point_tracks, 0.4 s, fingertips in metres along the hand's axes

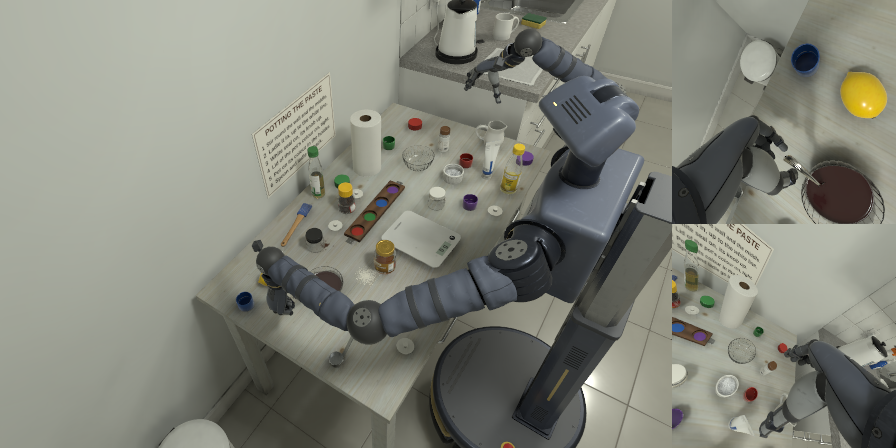R 471 -420 1501, 7 68 73, -66 -51 54, 96, tips 15 -12 123, 21 106 124, 4 106 125, -13 107 122, -28 104 102. L -117 221 1354, 61 28 74, 60 -78 -19, 17, tips 15 -24 125, 15 -69 125, 7 -43 70, -10 -40 63, -22 -40 57. Base. Camera 1957, -7 -68 -73
0: (487.9, 57.0, 1.413)
1: (497.1, 98.7, 1.469)
2: (467.0, 85.6, 1.532)
3 thumb: (0.015, -0.012, 0.123)
4 index: (0.021, 0.106, 0.124)
5 middle: (0.004, 0.106, 0.125)
6 ring: (-0.013, 0.107, 0.122)
7 little: (-0.028, 0.104, 0.102)
10: (264.9, 292.1, 1.265)
11: (298.4, 294.4, 1.351)
12: (291.0, 303.9, 1.358)
13 thumb: (0.015, -0.024, 0.125)
14 index: (0.015, -0.069, 0.125)
15 middle: (0.007, -0.043, 0.070)
16 ring: (-0.010, -0.040, 0.063)
17 little: (-0.022, -0.040, 0.057)
base: (0.000, 0.000, 0.000)

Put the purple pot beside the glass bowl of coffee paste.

0: (487.9, 57.0, 1.413)
1: (497.1, 98.8, 1.469)
2: (467.0, 85.6, 1.532)
10: (262.5, 292.0, 1.260)
11: (296.2, 294.2, 1.346)
12: (288.8, 303.9, 1.353)
13 thumb: (0.016, -0.024, 0.124)
15 middle: (0.007, -0.043, 0.074)
16 ring: (-0.010, -0.040, 0.065)
17 little: (-0.021, -0.040, 0.059)
